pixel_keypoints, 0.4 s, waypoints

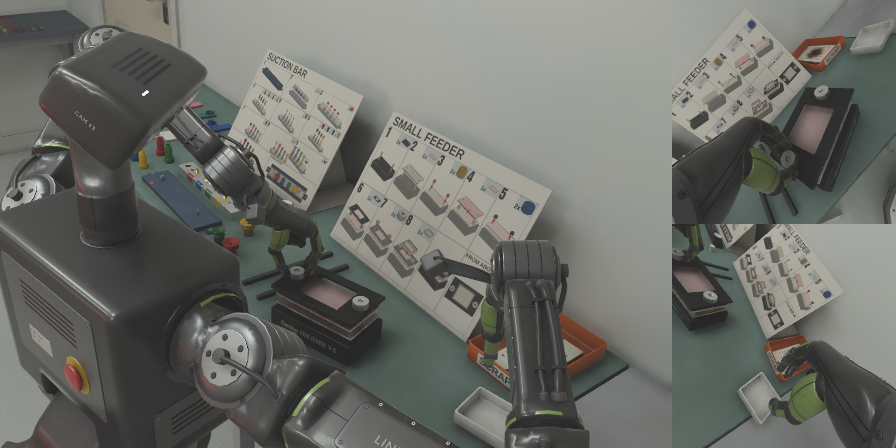R 214 166 925, -4 86 51, 29 -47 83, 40, tips 15 19 124, 24 74 125, 6 74 125, -10 40 66, -21 40 59. L -71 77 1169, -3 86 51, -95 14 -29, 20, tips 19 -30 123, 23 -67 125, 5 -63 124, -10 -42 56, -22 -41 51. Base. Camera 1563, 5 -86 -50

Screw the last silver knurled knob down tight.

R669572499652699501656661497t500500500m500499500r500500500l500500500 L461475499452577484467554512t498509501i500496500m501490501r500502504l501502504
